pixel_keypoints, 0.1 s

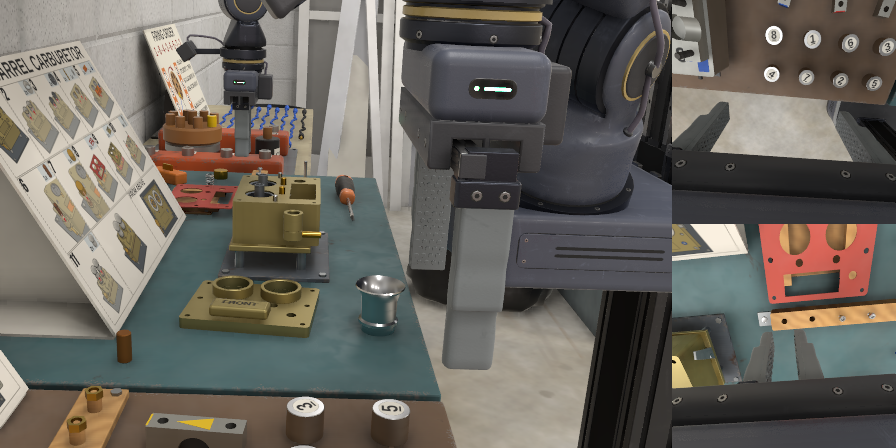R -146 -121 1170, -4 95 30, -2 -30 95, 20. L 55 32 377, -4 95 30, -3 -30 95, 110. Base. Camera 1128, 5 -95 -30

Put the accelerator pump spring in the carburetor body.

R398274539396390539399382537 L630231500589530500633679500 B500500500
